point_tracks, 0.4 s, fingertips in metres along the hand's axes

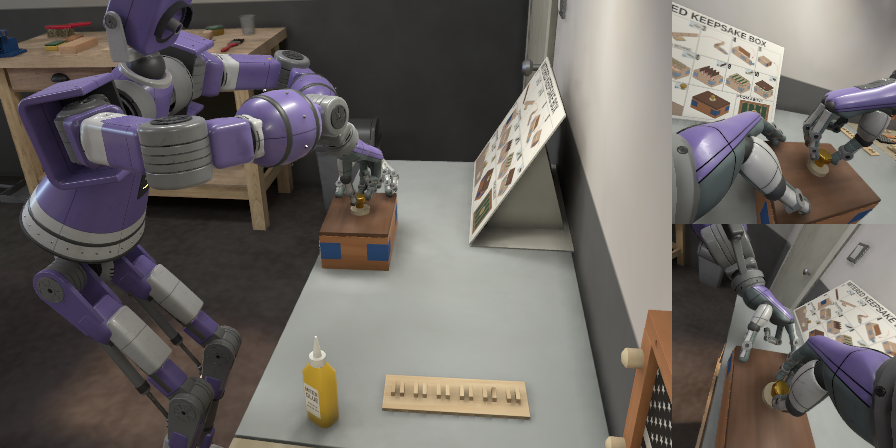R 45 -56 1255, 5 89 46, 66 -38 65, 18, tips 15 30 125, 24 63 125, 6 63 125, -10 41 63. L 58 -67 1324, -6 91 -42, -98 4 21, 88, tips 19 4 125, 23 -99 126, 9 -99 125, -10 -41 65. Base. Camera 1507, -6 -89 -46
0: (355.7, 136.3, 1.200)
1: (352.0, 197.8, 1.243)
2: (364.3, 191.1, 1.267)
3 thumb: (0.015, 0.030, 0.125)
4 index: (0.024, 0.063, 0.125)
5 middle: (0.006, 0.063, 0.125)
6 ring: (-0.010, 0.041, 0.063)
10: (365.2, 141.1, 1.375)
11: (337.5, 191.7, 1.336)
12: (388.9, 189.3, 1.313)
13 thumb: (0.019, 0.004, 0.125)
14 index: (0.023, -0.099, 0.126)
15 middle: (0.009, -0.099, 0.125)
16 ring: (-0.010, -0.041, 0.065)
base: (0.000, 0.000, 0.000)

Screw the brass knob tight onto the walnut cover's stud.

0: (356.2, 136.2, 1.200)
1: (352.9, 194.8, 1.254)
2: (364.3, 193.6, 1.256)
3 thumb: (0.018, 0.049, 0.119)
4 index: (0.023, 0.054, 0.123)
5 middle: (0.006, 0.056, 0.122)
6 ring: (-0.010, 0.041, 0.060)
10: (365.5, 142.9, 1.377)
11: (337.3, 193.4, 1.338)
12: (389.1, 191.6, 1.316)
13 thumb: (0.015, 0.005, 0.125)
15 middle: (0.006, -0.098, 0.126)
